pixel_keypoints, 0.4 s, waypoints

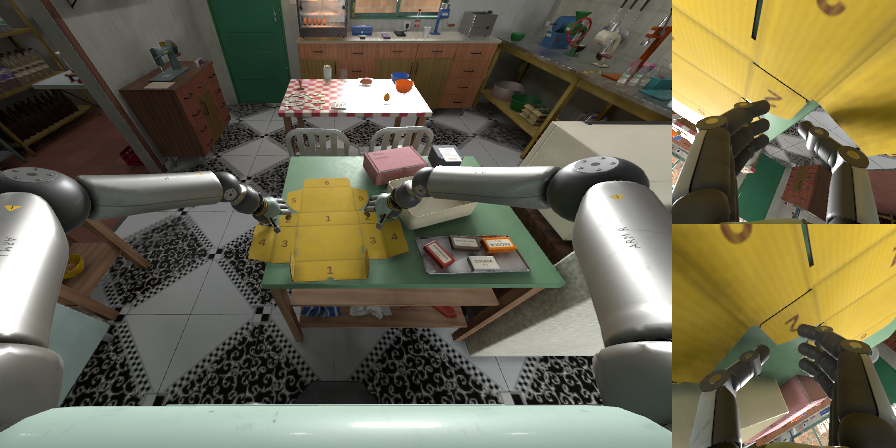R 157 -44 862, -21 17 96, -88 -46 -11, 32, tips 0 -26 145, 23 24 147, 0 24 147, -23 25 147. L -219 -31 852, 15 16 98, -85 52 4, 32, tips 0 26 145, 23 -25 146, 0 -24 147, -23 -25 146. Base. Head 0 49. Camera 660, 0 -66 -75

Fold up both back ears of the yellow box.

R553471499546488500532477499t500499500i500499500m500500500r500500500 L427476500435493500449480500t500500500i500500500m500500499r500500500 B500500499 E500500
